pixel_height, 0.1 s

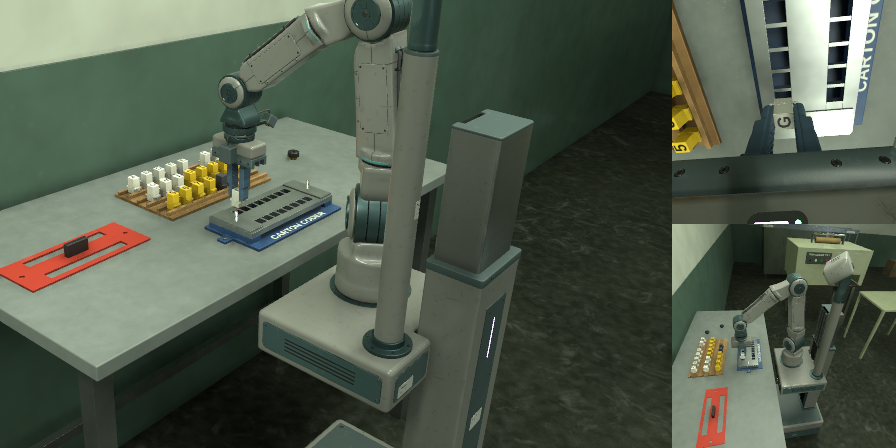R -164 644 1483, 0 100 0, 81 0 -58, 19. Base. Camera 723, 3 43 90, 100 -7 0

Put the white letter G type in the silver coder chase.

R238192077500500500490 B500500500
